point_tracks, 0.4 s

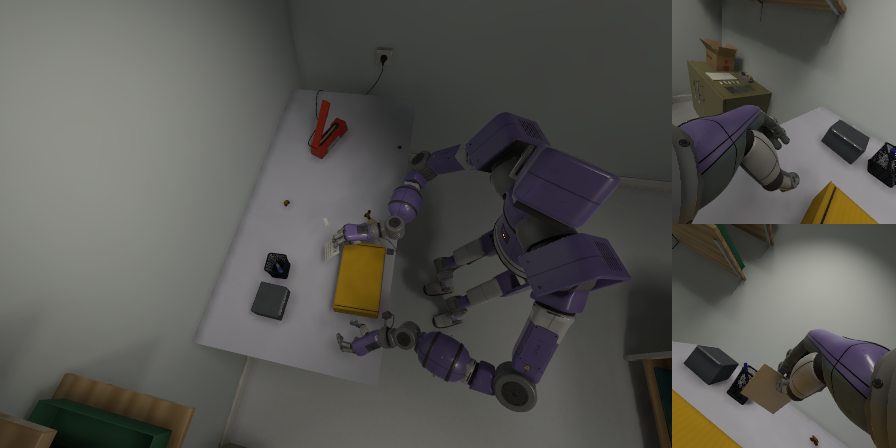R 6 75 1137, -66 39 64, -75 -26 -61, 0, tips 14 42 123, 23 54 125, 6 53 124, -10 44 56. L 38 367 1044, -51 -15 85, 67 -68 29, 46, tips 15 -16 124, 24 -77 125, 6 -77 125, -10 -40 66. Base. Camera 1972, -8 -46 -89
0: (359.3, 231.2, 1.060)
1: (338.5, 243.6, 1.143)
2: (334.5, 242.5, 1.131)
3: (0.014, 0.042, 0.123)
4: (0.023, 0.054, 0.125)
5: (0.006, 0.053, 0.124)
6: (-0.010, 0.044, 0.056)
10: (366.9, 346.9, 0.942)
11: (352.2, 322.3, 1.053)
12: (339.5, 337.2, 1.034)
13: (0.015, -0.016, 0.124)
14: (0.024, -0.077, 0.125)
15: (0.006, -0.077, 0.125)
16: (-0.010, -0.040, 0.066)
base: (0.000, 0.000, 0.000)

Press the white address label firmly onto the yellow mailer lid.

0: (363.2, 228.2, 1.065)
1: (343.6, 246.6, 1.136)
2: (340.0, 246.4, 1.122)
3: (0.014, 0.049, 0.121)
4: (0.022, 0.049, 0.123)
5: (0.005, 0.049, 0.123)
10: (366.9, 346.9, 0.942)
11: (352.2, 322.2, 1.053)
12: (339.4, 337.3, 1.034)
